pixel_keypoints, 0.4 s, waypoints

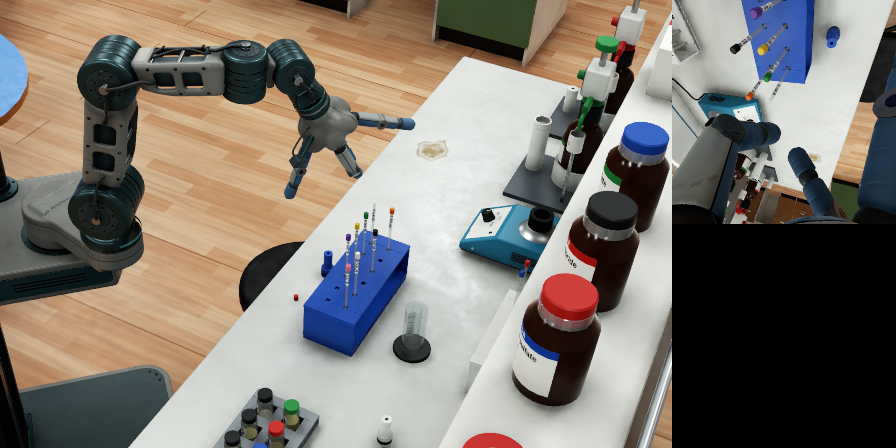R 29 -109 1696, 40 55 73, -30 -67 68, 18, tips 0 -18 157, 124 0 138, 0 19 157, -124 0 138. Camera 1253, 4 -77 -63

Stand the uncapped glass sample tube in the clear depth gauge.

R507364496535432499526417496t500500501i500500500m500499500r500500500
